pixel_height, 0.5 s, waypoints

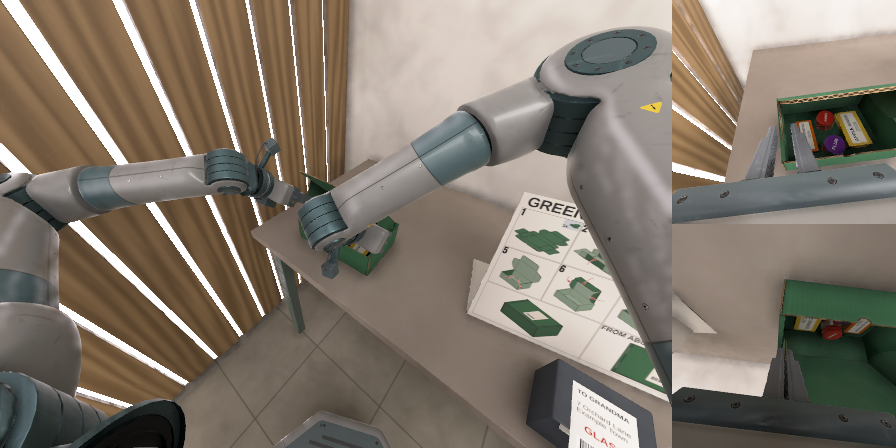R 105 399 411, 46 65 60, -78 -2 63, 2. L -86 387 534, 46 67 59, 80 -1 -60, 24. Base. Head 13 42. Camera 528, 0 67 74, 100 0 0

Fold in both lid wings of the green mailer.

R376231127498499501498 L288189171491500508500 B500500500
